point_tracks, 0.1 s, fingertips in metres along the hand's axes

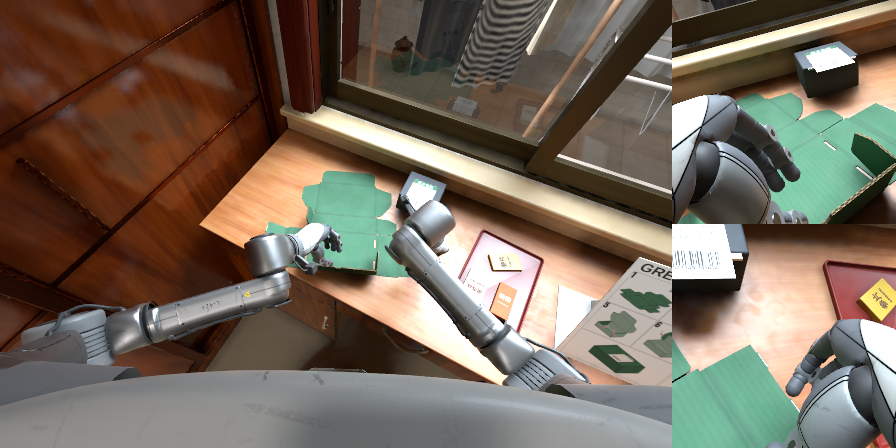R 210 81 825, -36 51 78, 89 -7 46, 27, tips 15 21 122, 17 81 123, 6 47 80, -11 43 72. L -9 80 793, 39 53 75, -36 84 -41, 25, tips 15 -29 134, 25 -70 136, 7 -70 136, -11 -71 131. Base. Head 2 58. Camera 815, 0 -53 -85
0: (438.9, 231.0, 0.731)
1: (404.7, 253.4, 0.814)
2: (417.8, 251.4, 0.836)
3 thumb: (0.015, 0.021, 0.122)
4 index: (0.017, 0.081, 0.123)
5 middle: (0.006, 0.047, 0.080)
6 ring: (-0.011, 0.043, 0.072)
10: (311.5, 230.0, 0.703)
11: (328.5, 261.0, 0.784)
12: (334.7, 246.0, 0.803)
13 thumb: (0.015, -0.029, 0.134)
14 index: (0.025, -0.070, 0.136)
15 middle: (0.007, -0.070, 0.136)
16 ring: (-0.011, -0.071, 0.131)
base: (0.000, 0.000, 0.000)
head: (0.035, 1.014)

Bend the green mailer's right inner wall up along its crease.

0: (442.3, 233.9, 0.743)
1: (408.1, 255.8, 0.825)
2: (421.0, 253.8, 0.847)
4 index: (0.016, 0.081, 0.123)
6 ring: (-0.011, 0.044, 0.071)
10: (328.4, 223.2, 0.705)
11: (332.0, 257.9, 0.789)
12: (347.6, 240.5, 0.809)
13 thumb: (0.013, -0.018, 0.134)
14 index: (0.025, -0.082, 0.136)
15 middle: (0.007, -0.081, 0.135)
16 ring: (-0.011, -0.082, 0.131)
